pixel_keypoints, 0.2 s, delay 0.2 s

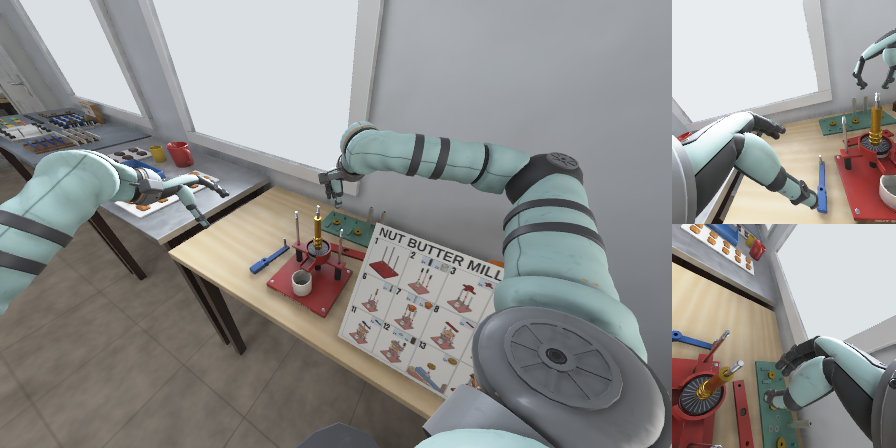R -4 -64 585, -6 75 66, -34 -64 70, 30, tips 13 18 105, 20 61 106, 6 60 105. L -271 -37 502, 45 61 66, -6 75 -66, 81, tips 13 9 103, 20 -87 105, 5 -88 106. Base. Head -34 34. Camera 1411, 5 -77 -63

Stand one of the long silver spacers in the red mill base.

R529404639526469618519453622t500500500i500500500m500499501 L329412501369499501388452501t500501500i500498500m500499500 B500500500
